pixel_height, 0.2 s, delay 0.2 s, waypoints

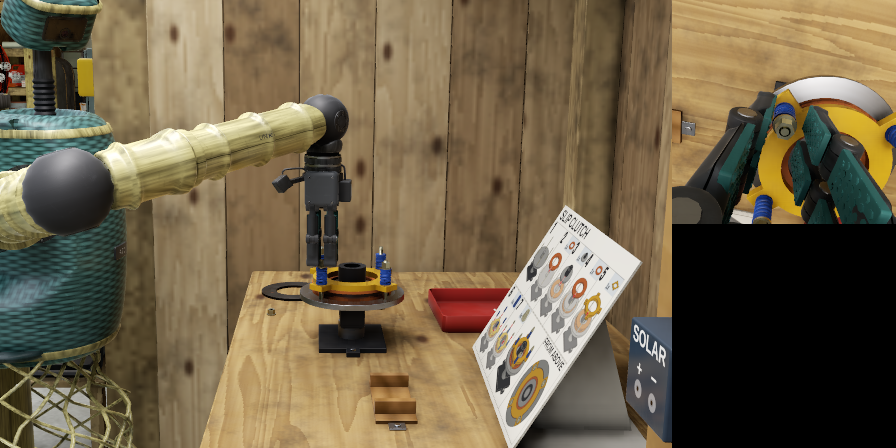R -20 335 1467, 0 100 0, 7 0 100, 25. Base. Camera 512, 0 19 98, 100 -1 0

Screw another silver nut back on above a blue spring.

R321252177500500500475 B500500500
